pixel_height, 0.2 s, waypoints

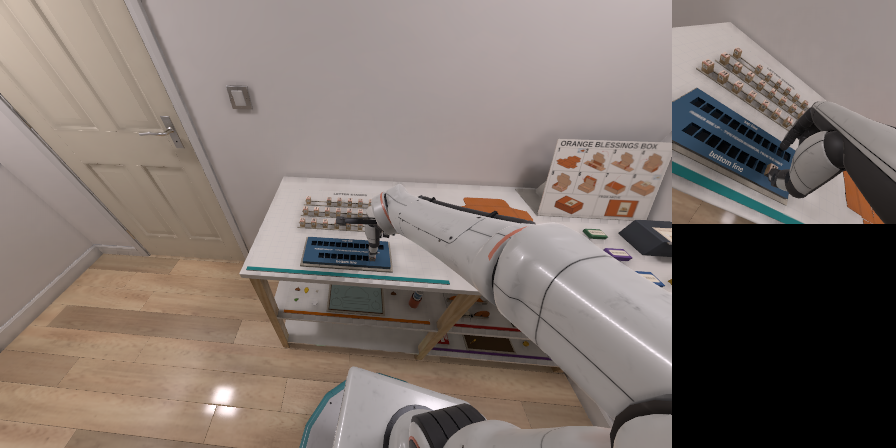R 119 556 473, 1 100 -2, 12 2 99, 24, tips 22 34 177, 22 97 178, 9 62 97, -14 58 86, -31 57 77. Base. Camera 633, 0 70 71, 100 0 0

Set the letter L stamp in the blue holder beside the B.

R367235080500501500498t500502500i500501500m500498505r500498505l501499506 B500500500
